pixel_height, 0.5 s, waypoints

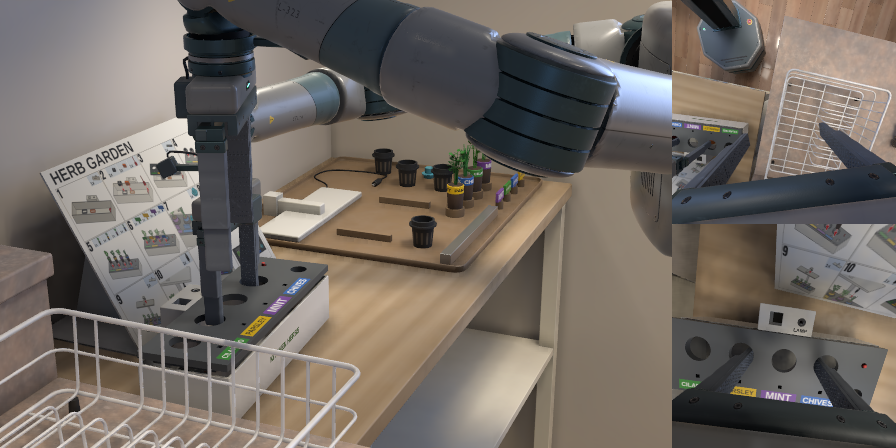R -157 606 1404, 0 100 -1, 34 1 94, 109. L -112 366 1019, 0 100 0, -7 0 -100, 128. Base. Camera 697, -1 33 94, 100 2 0

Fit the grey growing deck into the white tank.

R232305083500500500492 L230232331500500500500 B500500500
